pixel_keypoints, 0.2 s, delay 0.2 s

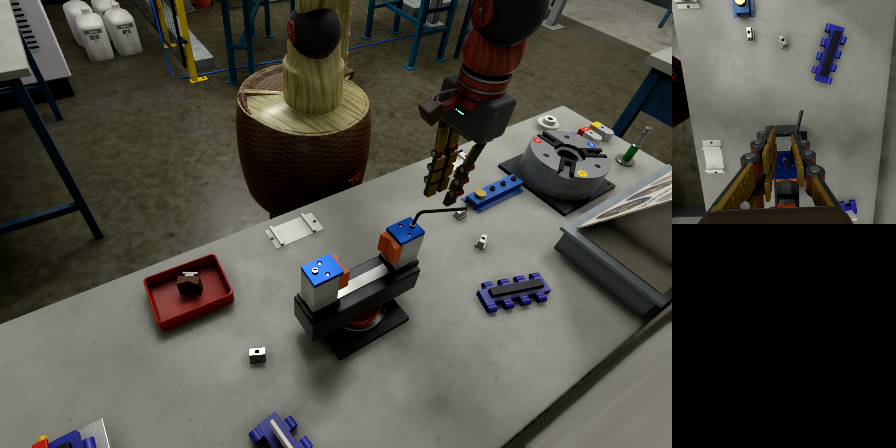R 177 -57 665, -7 68 73, 55 64 -54, 21. Camera 692, 7 -68 -73

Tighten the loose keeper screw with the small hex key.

R632383516604459517616484512
